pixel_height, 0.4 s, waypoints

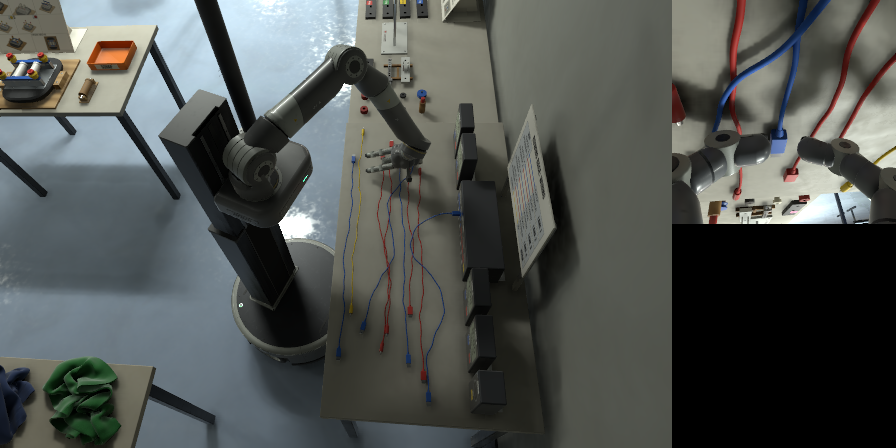R 127 1488 1159, -15 89 43, -99 -13 -6, 21, tips 0 -23 158, 30 125 157, 0 21 160, -30 125 157. Base. Camera 1507, -7 86 51, 100 8 0

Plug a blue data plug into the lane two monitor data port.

R398164008500500500501t500500501i500500500m500500500r500500500 B500500500
